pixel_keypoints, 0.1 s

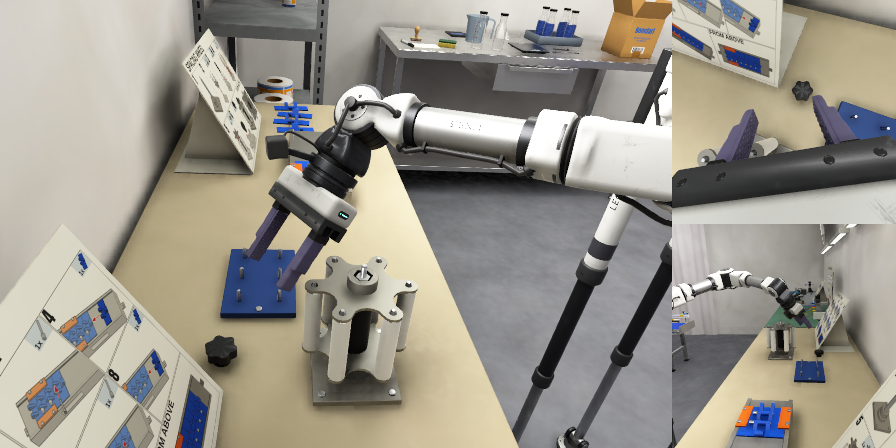R -83 53 630, -54 84 8, -61 -46 65, 66. Camera 546, 7 -85 -52

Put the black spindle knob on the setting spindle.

R454460535431601529391556515
